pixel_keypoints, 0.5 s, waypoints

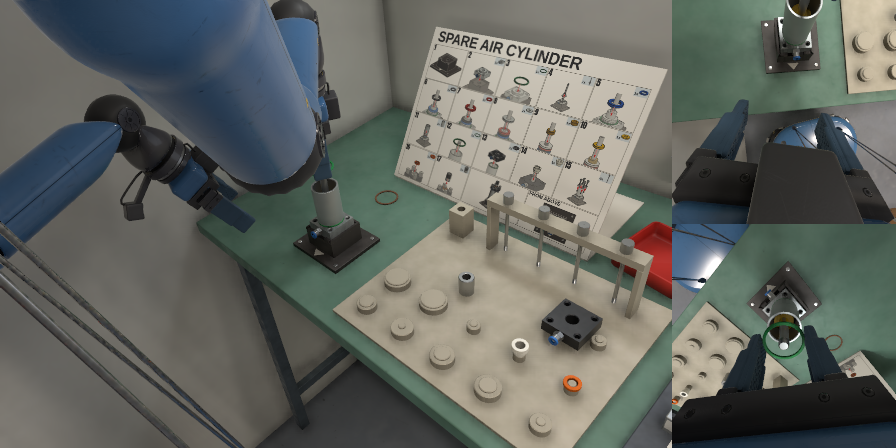R -27 -100 872, 16 78 61, -17 -59 79, 46. L -161 -26 847, 58 48 66, 44 50 -74, 80. Base. Camera 1431, -15 -77 -61

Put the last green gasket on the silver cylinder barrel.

R474336523489447525484419519 L341413500 B500500500
